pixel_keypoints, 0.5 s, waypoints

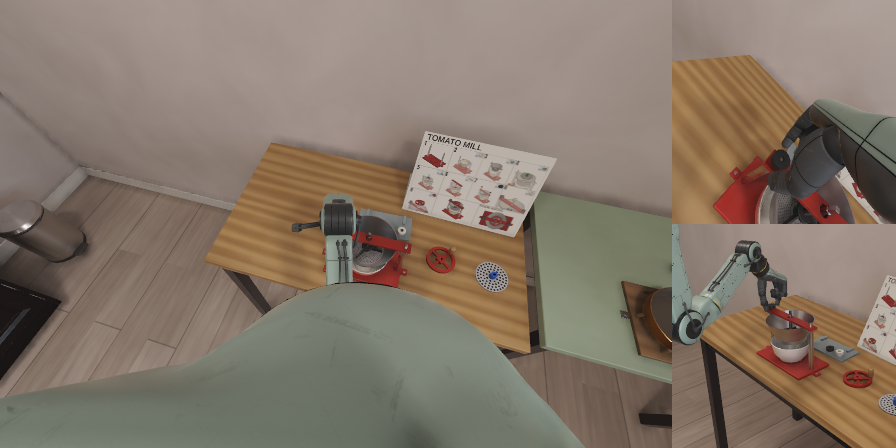R -9 5 869, 0 52 86, 4 -86 52, 28, tips 18 24 149, 19 89 150, 8 52 87, -14 49 77. Camera 941, 0 -52 -85

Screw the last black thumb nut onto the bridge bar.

R496460478496508478497484484t502496500i500504500m500500503r500500503
